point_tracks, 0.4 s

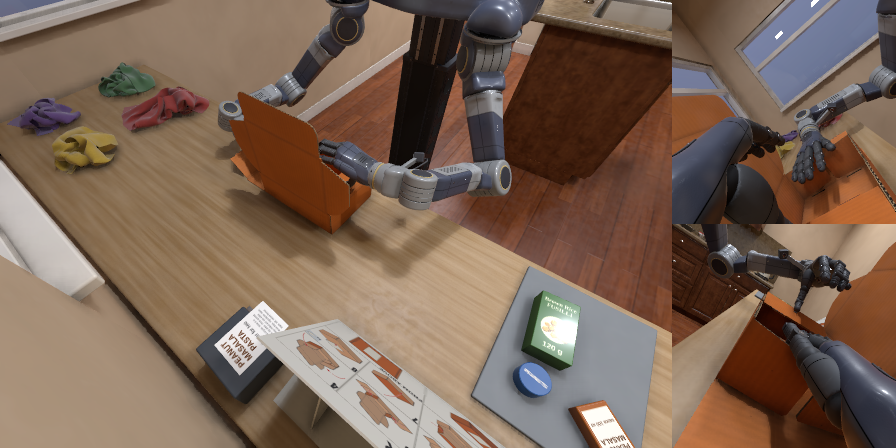R -147 -164 928, 47 72 51, 59 17 -79, 28, tips 55 104 75, 26 140 101, 4 154 102, -17 145 98, -40 124 83. L -6 -143 753, -55 11 83, 58 76 28, 93, tips 15 7 123, 21 -102 126, 4 -102 126, -12 -102 121, -28 -101 104. Base. Camera 638, -2 -61 -79
0: (264.5, 135.7, 0.867)
1: (283.7, 169.5, 0.947)
2: (291.0, 169.9, 0.909)
3: (0.055, 0.104, 0.075)
4: (0.026, 0.140, 0.101)
5: (0.004, 0.154, 0.102)
6: (-0.017, 0.145, 0.098)
7: (-0.040, 0.124, 0.083)
10: (362.4, 151.2, 0.654)
11: (345.6, 184.1, 0.769)
12: (319.0, 147.1, 0.737)
13: (0.015, 0.007, 0.123)
14: (0.021, -0.102, 0.126)
15: (0.004, -0.102, 0.126)
16: (-0.012, -0.102, 0.121)
17: (-0.028, -0.101, 0.104)
base: (0.000, 0.000, 0.000)

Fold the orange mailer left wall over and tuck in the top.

0: (265.6, 137.9, 0.873)
1: (284.4, 171.0, 0.954)
2: (292.0, 171.7, 0.915)
3: (0.056, 0.102, 0.076)
4: (0.027, 0.144, 0.096)
5: (0.004, 0.153, 0.103)
7: (-0.040, 0.120, 0.087)
10: (373.5, 148.8, 0.625)
11: (354.3, 183.5, 0.741)
12: (326.6, 144.3, 0.708)
13: (0.015, 0.011, 0.122)
17: (-0.028, -0.100, 0.104)
